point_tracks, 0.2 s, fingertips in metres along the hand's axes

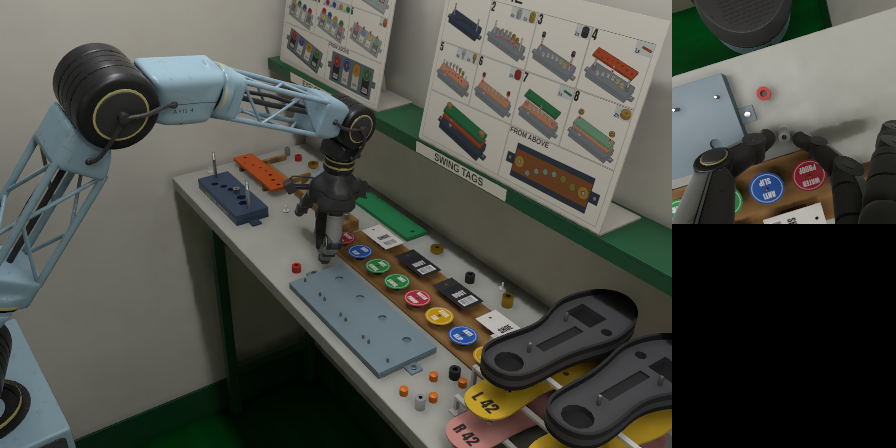R -26 46 1406, -16 85 49, -21 -52 83, 22, tips 0 -24 176, 30 123 159, 0 22 178, -30 124 157. Base. Camera 783, -1 -86 -51
0: (332.0, 193.9, 1.347)
1: (324.5, 251.1, 1.388)
2: (320.5, 239.8, 1.423)
3 thumb: (0.000, -0.024, 0.176)
4 index: (0.030, 0.123, 0.159)
5 middle: (0.000, 0.022, 0.178)
6 ring: (-0.030, 0.124, 0.157)
base: (0.000, 0.000, 0.000)

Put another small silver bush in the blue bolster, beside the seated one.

0: (332.0, 193.9, 1.347)
1: (324.0, 249.9, 1.392)
2: (320.8, 241.0, 1.420)
3 thumb: (0.000, -0.019, 0.176)
4 index: (0.030, 0.125, 0.157)
5 middle: (0.000, 0.017, 0.178)
